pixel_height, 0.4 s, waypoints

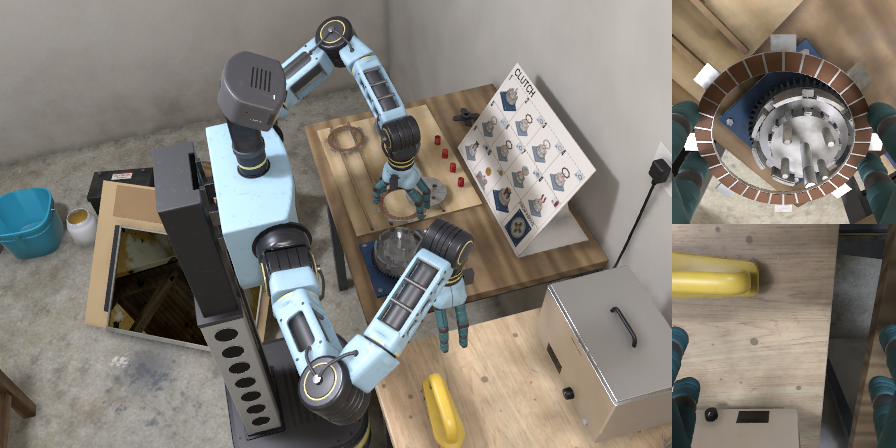R 115 1084 681, 0 100 0, -23 0 97, 112, tips 19 -66 131, 19 66 131, -19 66 131, -19 -66 131. L 61 1173 1061, 0 100 1, 87 1 -49, 100, tips 19 57 131, 19 -59 132, -19 -59 132, -19 58 132. Base. Camera 1335, -6 76 65, 100 8 0

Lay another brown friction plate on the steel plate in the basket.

R441314251500500500500t500500500i500500500m500500500r500500500 L399233118498505500485t500494501i500508502m500508502r500492502 B501500500
